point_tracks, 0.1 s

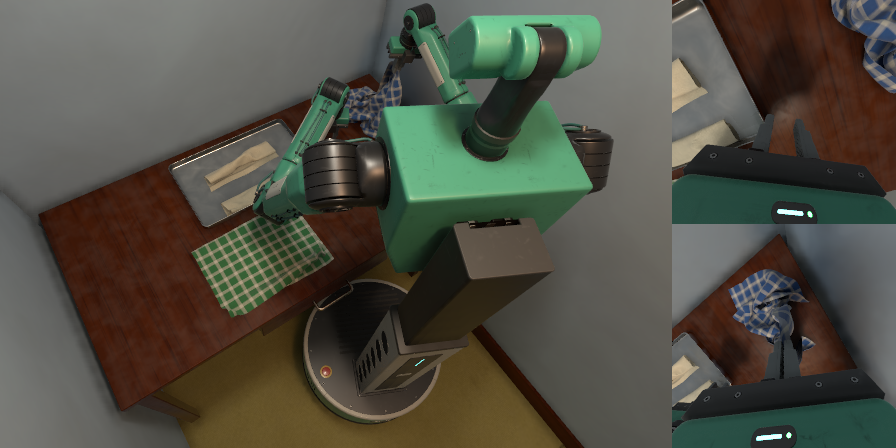R 202 -519 1400, -19 35 92, 97 -9 23, 3. L -25 -296 1405, -10 41 91, 99 1 10, 30. Base. Camera 1996, 9 -49 -87
0: (407.9, 40.9, 1.290)
1: (392.3, 67.8, 1.398)
2: (398.6, 67.8, 1.403)
10: (330.5, 111.6, 1.296)
11: (334.8, 135.2, 1.408)
12: (320.0, 134.8, 1.403)
base: (0.000, 0.000, 0.000)

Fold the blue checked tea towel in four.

0: (400.5, 41.4, 1.286)
1: (385.7, 68.1, 1.394)
2: (391.2, 68.0, 1.399)
10: (330.6, 111.6, 1.296)
11: (334.9, 135.2, 1.407)
12: (320.1, 134.8, 1.402)
base: (0.002, -0.003, -0.023)
